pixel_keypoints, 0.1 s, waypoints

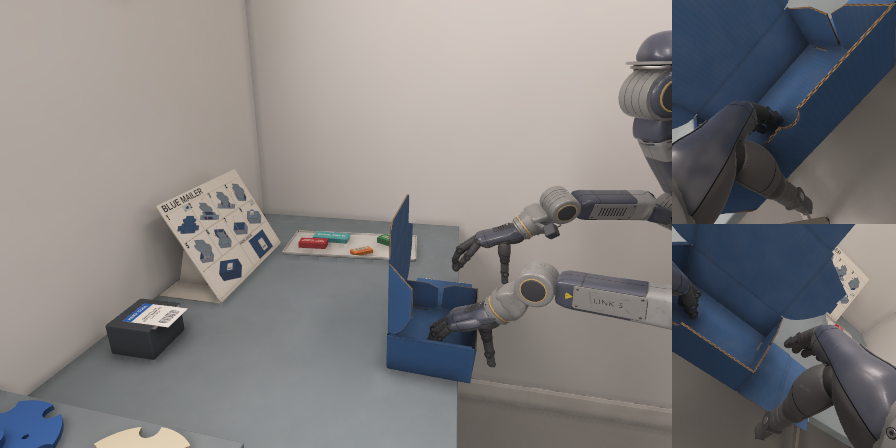R 351 118 1047, -21 91 36, -95 -27 13, 96, tips 16 -14 123, 21 105 125, 4 106 126, -12 106 122, -28 102 103. L 269 269 912, -2 93 37, 83 22 -51, 96, tips 15 12 123, 21 -106 124, 4 -108 125, -13 -106 121, -28 -105 102. Base. Camera 1388, -3 -94 -35

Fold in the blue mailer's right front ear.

R679504527678580530635554521t499501501i500502500m500500500r500500500l499502499 L632621503653708501603682499t500500500i500500501m500511503r500500500l500500500 B501500500
